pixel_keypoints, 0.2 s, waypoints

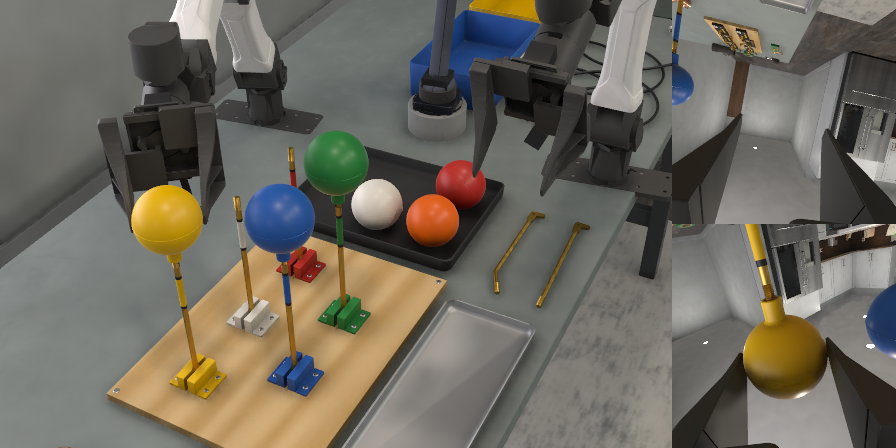R -181 -6 1002, 12 60 -79, 99 -11 7, 75. L 191 -53 1009, -44 81 -38, 87 28 -41, 75. Camera 842, -4 -80 -60

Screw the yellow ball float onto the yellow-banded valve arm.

R334416482289516481374502481 L711303500712443501634411499
